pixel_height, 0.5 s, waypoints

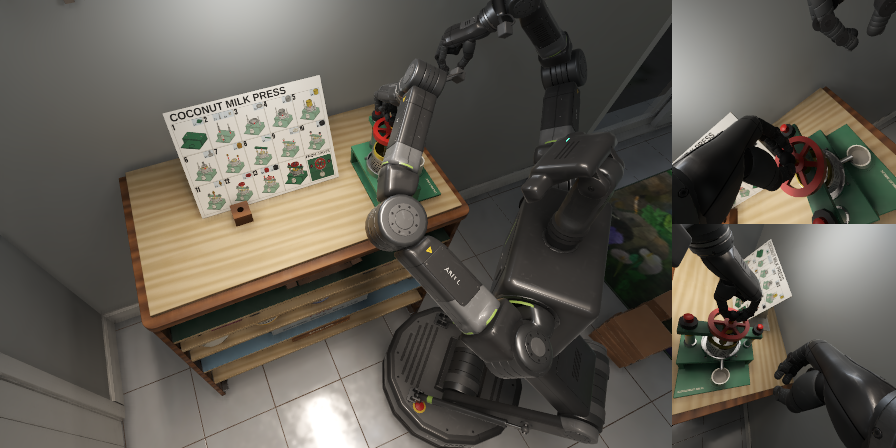R 304 648 911, 3 100 -1, -96 3 28, 8, tips 15 35 124, 23 58 126, 6 58 125, -10 40 66, -22 39 59. L 158 717 799, 0 100 0, 38 0 -92, 13, tips 15 -33 124, 24 -61 125, 6 -61 125, -10 -43 56, -22 -42 51. Base. Camera 977, 1 83 55, 100 -1 0

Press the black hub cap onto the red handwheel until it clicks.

R450069329t500499500i500501500m500500500r500500500l500500500 L392123246500500500487t500485495i499508497m500508497r500500500l501501500 B500500500
